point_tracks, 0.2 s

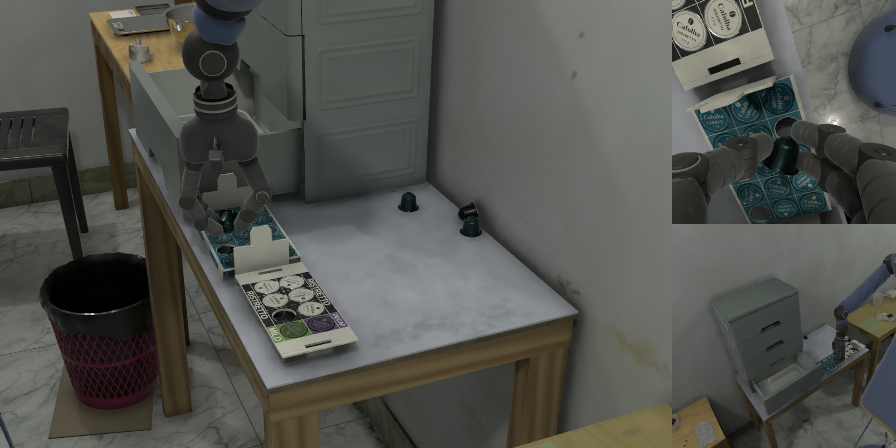R -163 -6 1366, 2 84 54, -100 2 1, 17, tips 0 -21 176, 15 15 177, -15 22 179. Base. Camera 695, 0 -89 -46
0: (219.1, 147.5, 1.302)
1: (238.7, 218.6, 1.366)
2: (213.7, 219.0, 1.367)
3: (0.000, -0.021, 0.176)
4: (0.015, 0.015, 0.177)
5: (-0.015, 0.022, 0.179)
base: (0.000, 0.000, 0.000)

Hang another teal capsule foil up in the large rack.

0: (219.8, 158.2, 1.309)
1: (234.4, 228.4, 1.373)
2: (219.3, 228.6, 1.373)
3: (0.000, -0.019, 0.176)
5: (-0.015, 0.016, 0.177)
